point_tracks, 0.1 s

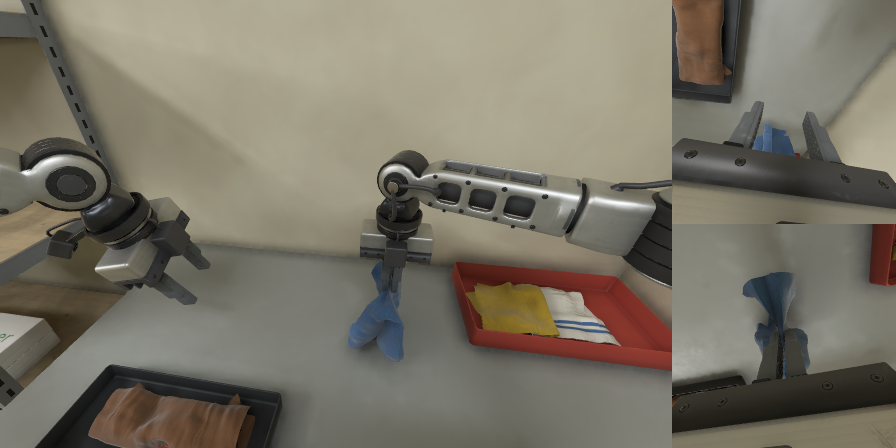R 97 108 518, 1 84 54, 99 8 -14, 5. L -217 85 437, 25 65 72, 4 -75 66, 50. Base. Head -6 32. Camera 513, 0 -85 -52
0: (396.0, 227.3, 0.454)
1: (381.7, 282.1, 0.520)
2: (395.9, 283.6, 0.516)
10: (133.1, 228.9, 0.350)
11: (200.6, 259.6, 0.460)
12: (183.9, 299.9, 0.414)
base: (0.000, 0.000, 0.000)
head: (-0.100, 0.552)

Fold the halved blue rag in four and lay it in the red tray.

0: (398.2, 213.8, 0.441)
1: (383.6, 271.4, 0.507)
2: (397.5, 272.9, 0.504)
10: (133.1, 228.9, 0.350)
11: (200.6, 259.6, 0.459)
12: (183.9, 299.9, 0.413)
